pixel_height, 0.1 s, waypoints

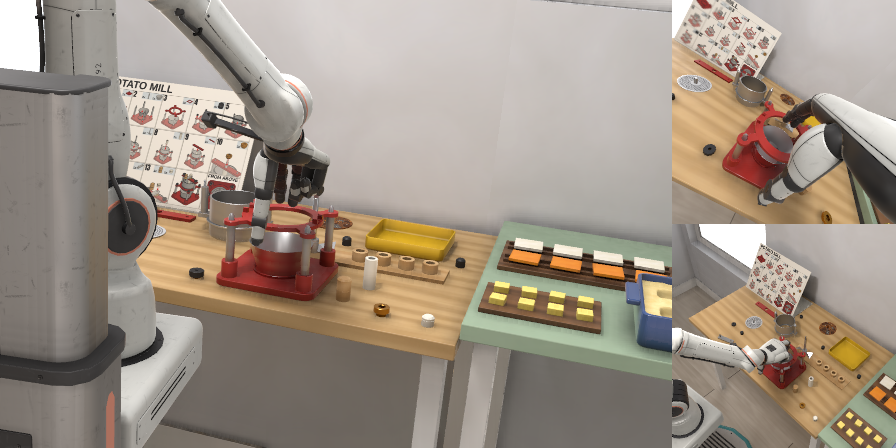R -76 453 1473, -8 98 20, 24 -18 95, 136, tips 21 -14 175, 34 147 177, 9 148 178, -14 57 94, -30 55 85. Base. Camera 596, 2 30 95, 100 -8 0

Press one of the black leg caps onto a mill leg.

R273190181500499500477t500517501i500486500m500488500r500500500l500500499 B500501500
